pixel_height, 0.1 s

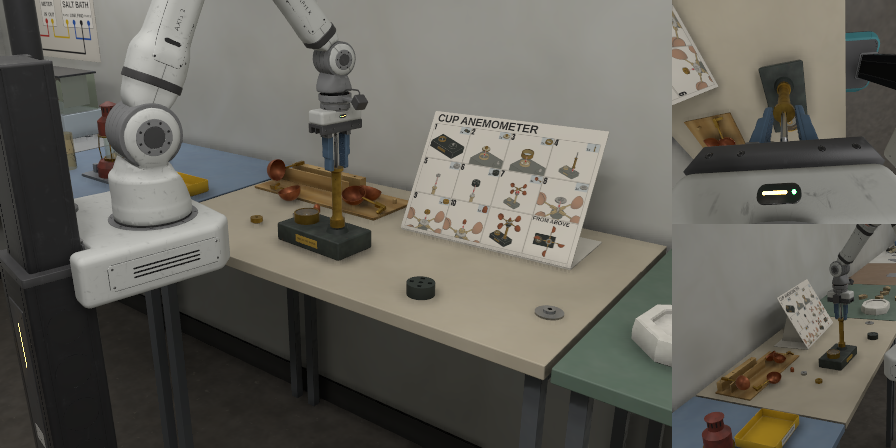R -7 393 1462, 0 100 -1, -76 0 -65, 31. Base. Camera 594, -1 34 94, 100 2 0

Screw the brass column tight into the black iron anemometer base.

R335162201501556499469 B500500500
